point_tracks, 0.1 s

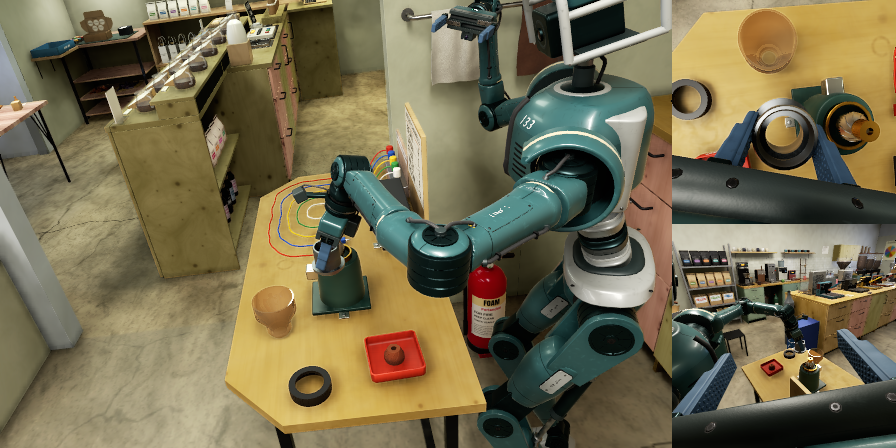R 298 -468 1259, -52 55 -66, -86 -35 38, 110. L -20 65 1083, -23 78 58, 30 -52 80, 55. Base. Camera 798, -12 -85 -51
0: (473.9, 17.1, 1.338)
1: (483.0, 36.8, 1.234)
2: (432.6, 25.7, 1.284)
10: (339.0, 208.4, 1.013)
11: (330.9, 244.0, 1.114)
12: (319.8, 264.2, 1.053)
base: (0.000, 0.000, 0.000)

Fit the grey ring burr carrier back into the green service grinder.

0: (473.9, 17.1, 1.338)
1: (483.0, 36.8, 1.235)
2: (432.6, 25.7, 1.284)
10: (339.2, 182.9, 1.033)
11: (332.2, 220.4, 1.132)
12: (320.4, 236.4, 1.080)
